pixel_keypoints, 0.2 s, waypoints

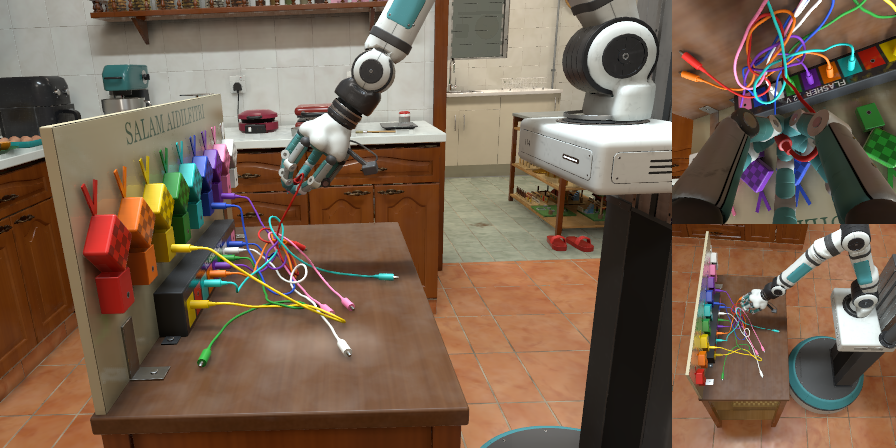R -79 -70 968, -58 77 29, -80 -46 -39, 5, tips 0 -9 145, 7 -2 143, 5 8 143, -6 11 145, -15 -6 144. Base. Camera 1184, -4 -96 -28

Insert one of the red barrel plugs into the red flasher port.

R494377460458459471438440440t500530474i466511464m479469463r524465459l536512466 B500500500
